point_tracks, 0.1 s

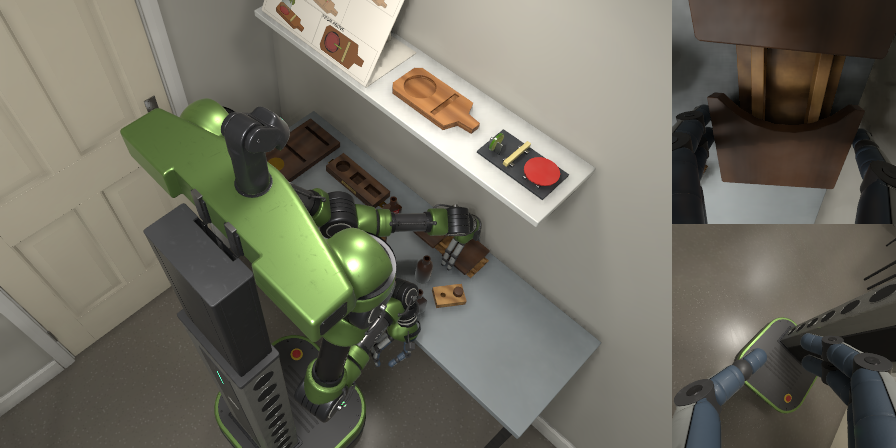R 139 389 1661, -42 83 36, -88 -27 -39, 32, tips 0 -25 145, 12 24 146, -12 24 147. L 399 83 1843, 5 58 81, 73 -57 37, 126, tips 0 74 146, 12 -73 147, -12 -73 147. Base. Camera 1617, 0 -54 -84
0: (403.6, 327.2, 1.618)
1: (391.8, 361.3, 1.672)
2: (376.2, 358.0, 1.651)
3: (0.000, -0.025, 0.145)
4: (0.012, 0.024, 0.146)
5: (-0.012, 0.024, 0.147)
10: (466.5, 227.4, 1.746)
11: (476.3, 235.9, 1.870)
12: (446.1, 263.2, 1.816)
13: (0.000, 0.074, 0.146)
14: (0.012, -0.073, 0.147)
15: (-0.012, -0.073, 0.147)
base: (0.000, 0.000, 0.000)

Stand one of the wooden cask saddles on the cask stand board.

0: (403.6, 327.2, 1.618)
1: (391.7, 361.3, 1.672)
2: (376.3, 358.0, 1.651)
3: (0.000, -0.025, 0.146)
10: (466.5, 227.4, 1.746)
11: (475.2, 236.9, 1.868)
12: (447.2, 262.2, 1.818)
13: (0.000, 0.066, 0.149)
14: (0.012, -0.067, 0.149)
15: (-0.012, -0.067, 0.149)
